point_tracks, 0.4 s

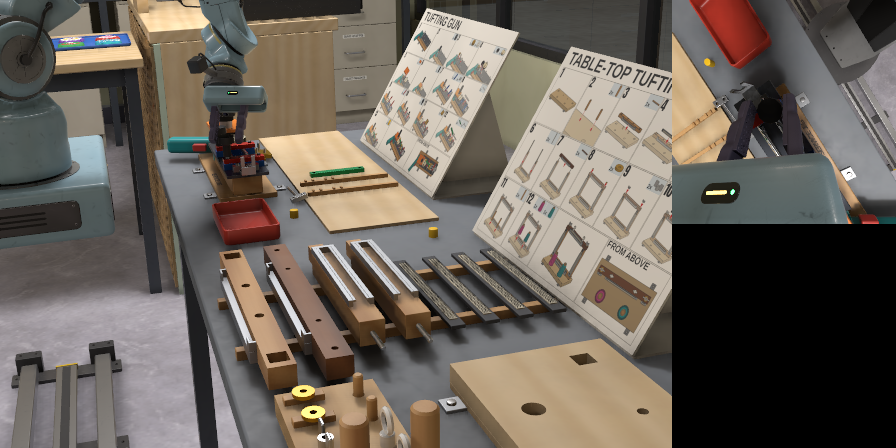R -202 -150 1530, -7 93 -36, -99 -2 15, 33. Base. Camera 1218, -4 -94 -33
0: (223.9, 72.7, 1.573)
1: (231.0, 134.5, 1.526)
2: (200.6, 134.4, 1.534)
base: (0.000, 0.000, 0.000)

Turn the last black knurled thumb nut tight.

0: (205.0, 63.2, 1.513)
1: (231.7, 132.2, 1.531)
2: (201.4, 136.4, 1.511)
